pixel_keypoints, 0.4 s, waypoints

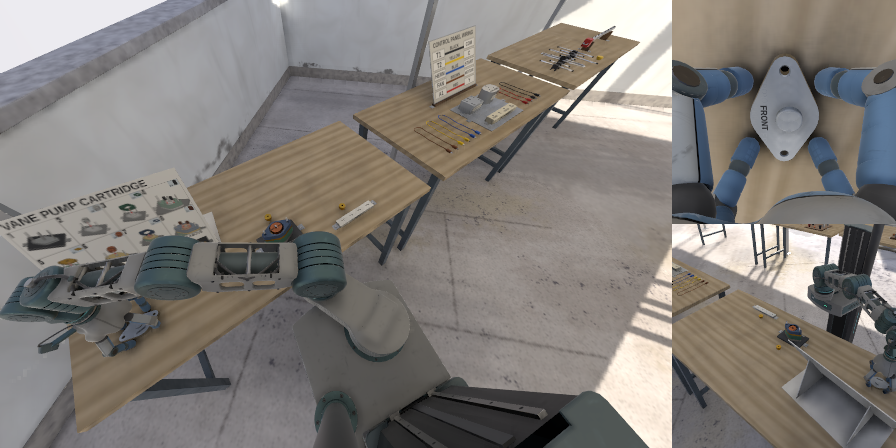R -574 292 648, 0 56 83, -4 -83 56, 76, tips 0 -48 158, 47 0 157, 0 47 158, -48 0 157. Base. Camera 717, 0 -56 -83

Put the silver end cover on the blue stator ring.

R267635503296673509308627497t500508500i493500501m500493500r507500500
